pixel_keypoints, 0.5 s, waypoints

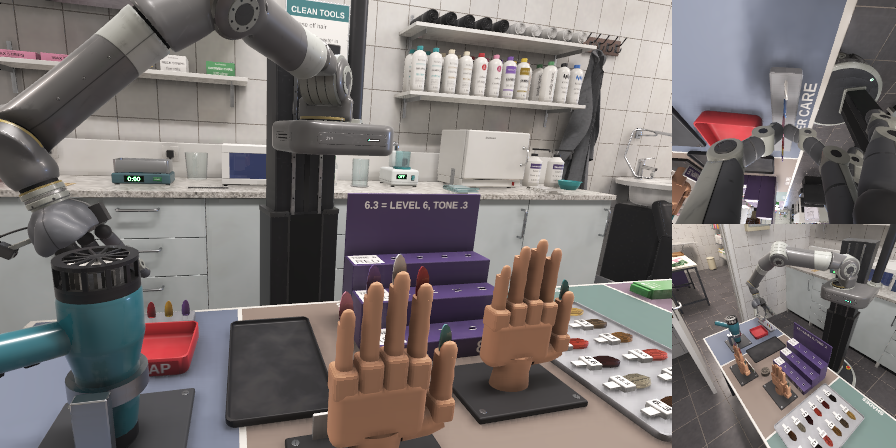R -381 125 636, 35 89 29, -24 -21 95, 0, tips 0 -12 175, 30 110 168, 0 8 177, -30 105 172. Camera 342, 5 -97 -22

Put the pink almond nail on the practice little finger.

R234492490273590491276583491t500516492i500487507m500474486r500503498
